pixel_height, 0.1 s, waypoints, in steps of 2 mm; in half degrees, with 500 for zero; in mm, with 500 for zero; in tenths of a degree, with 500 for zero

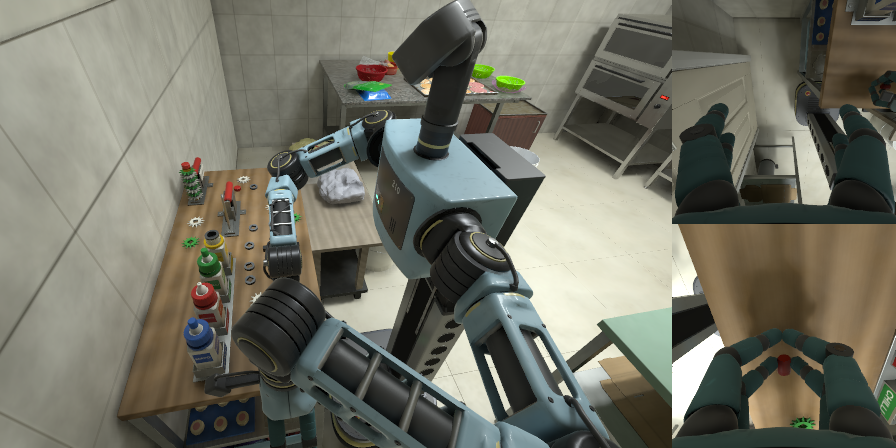R -87 722 437, 0 100 0, -99 0 -11, 0, tips 19 -9 129, 19 6 128, -19 14 131, -19 -14 131. L -41 489 154, 0 100 0, -18 0 98, 112, tips 19 66 131, 19 -66 131, -19 -66 131, -19 66 131. Base. Camera 1628, 3 66 75, 100 -5 0

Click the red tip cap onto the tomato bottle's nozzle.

R285309471501499499504t500498500i500503501m500495498r500506498 L291405570500500500500 B500500500
